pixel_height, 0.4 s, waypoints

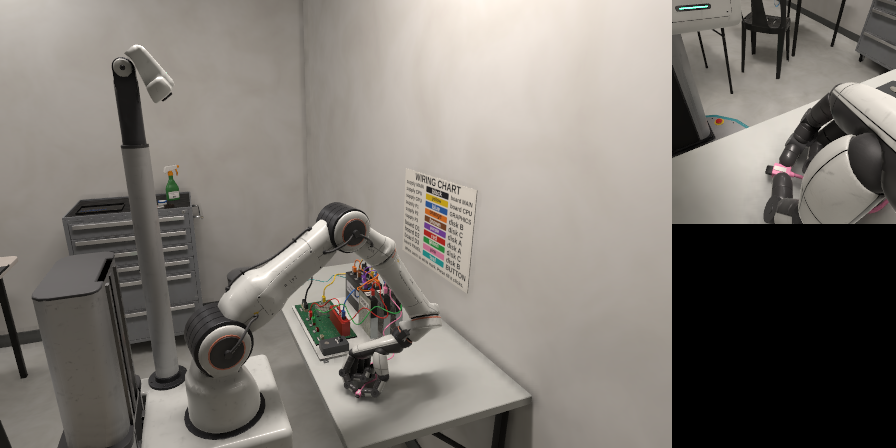R 59 808 984, -24 87 -43, -87 0 50, 0, tips 25 51 153, 26 81 156, 9 61 97, -13 57 87, -29 56 78. Base. Camera 814, 0 29 96, 100 1 0

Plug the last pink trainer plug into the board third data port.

R358368055522505494500t501507498i501493496m500500494r499501495l500502495 B500500500
